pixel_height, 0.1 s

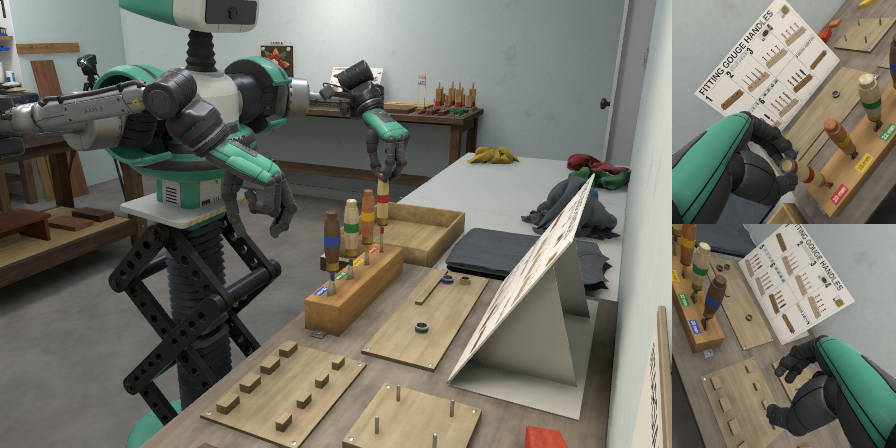R -115 270 794, 0 100 0, 99 0 14, 34, tips 15 22 125, 24 71 126, 6 71 126, -10 41 66, -21 39 59. L 100 287 1189, -1 100 -2, -68 0 73, 12, tips 14 -32 124, 24 -59 126, 6 -59 125, -10 -43 56, -22 -42 51. Base. Camera 524, 0 32 95, 100 0 0

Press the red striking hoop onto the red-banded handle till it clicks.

R257226255500500500499t500500500i500500500m500500500r500500500l500500500 L382173238500500500489t503477492i497513495m500510496r500500500l500500500
